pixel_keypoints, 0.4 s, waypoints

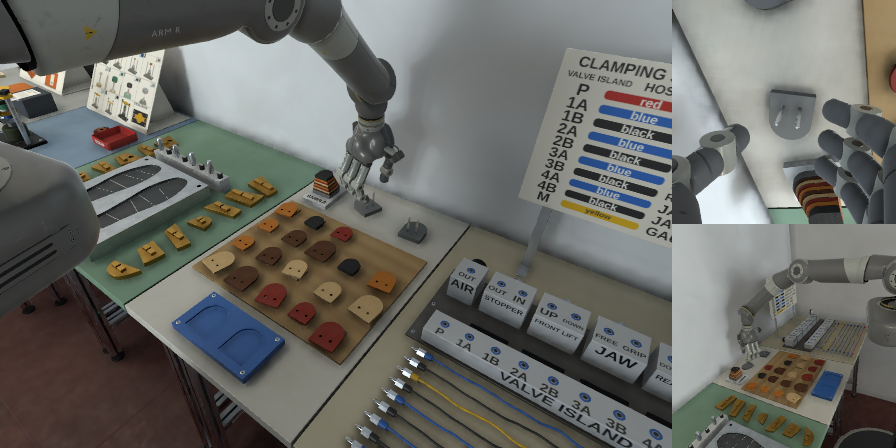R 91 -106 1067, 6 68 73, -81 46 -36, 63, tips 0 -44 176, 30 42 178, 0 42 178, -30 42 178. Base. Camera 1451, 1 -80 -60

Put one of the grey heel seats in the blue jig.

R533405528546447526519468525t500500500i500500500m500500500r500500500 B500500500
